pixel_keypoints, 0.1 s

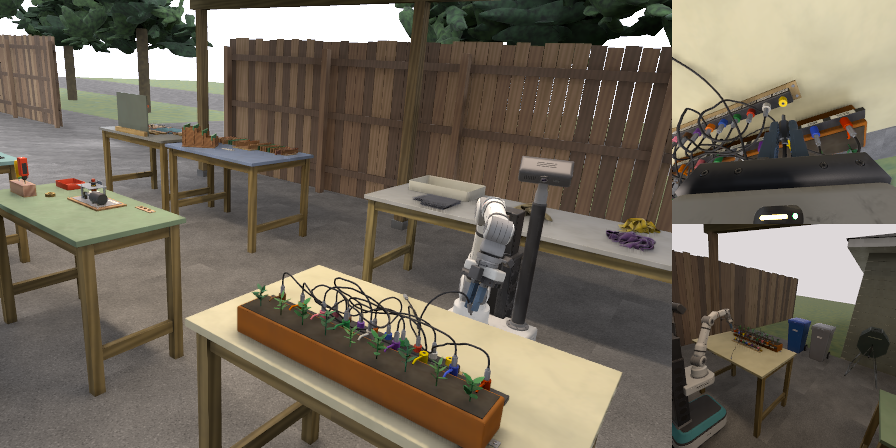R 385 230 1420, -30 95 11, 57 27 -78, 14. Base. Camera 816, 6 -96 -29

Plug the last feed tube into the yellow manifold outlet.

R639570512620627499627631508
